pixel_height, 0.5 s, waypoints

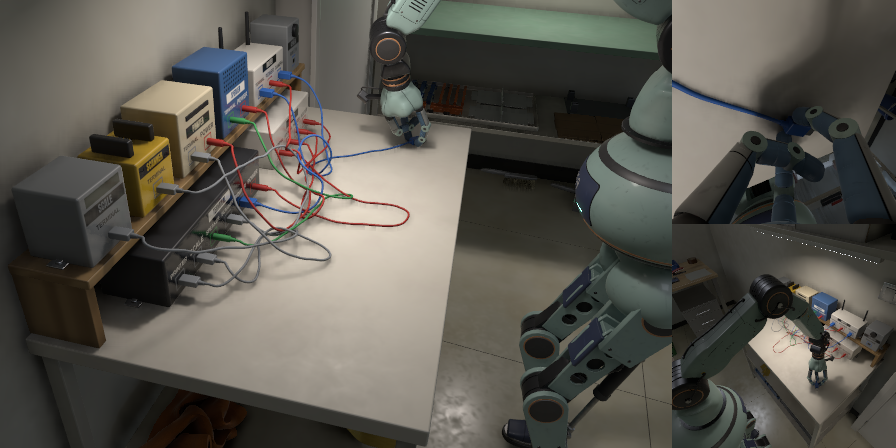R 191 551 1232, 30 93 20, 78 -36 51, 28, tips 0 28 103, 16 9 149, -16 9 148. Base. Camera 565, 2 54 84, 100 -4 0

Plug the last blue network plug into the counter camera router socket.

R409138014500500500482t500500500i494497499m506497500
